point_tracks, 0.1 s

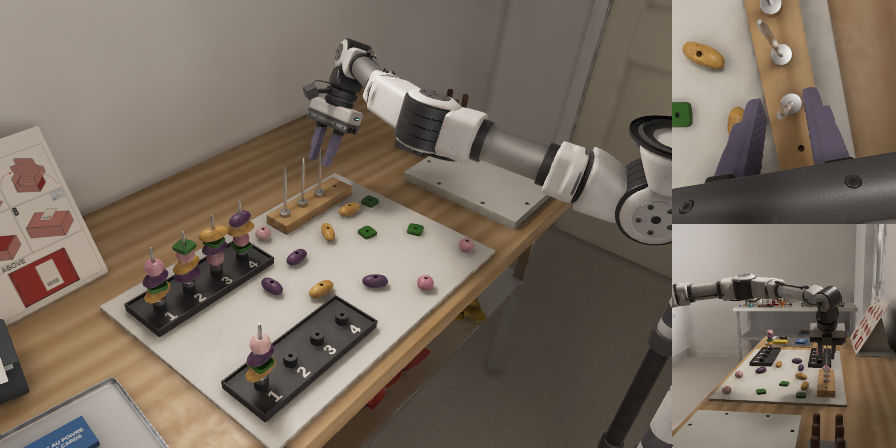R -34 -145 1384, -32 91 26, -76 -41 51, 30. Base. Camera 1643, 5 -81 -58
0: (337.1, 103.7, 1.353)
1: (328.1, 160.6, 1.371)
2: (311.2, 152.6, 1.396)
base: (0.000, 0.000, 0.000)

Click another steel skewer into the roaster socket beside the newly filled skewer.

0: (336.1, 122.4, 1.379)
1: (327.3, 178.0, 1.397)
2: (310.6, 169.8, 1.422)
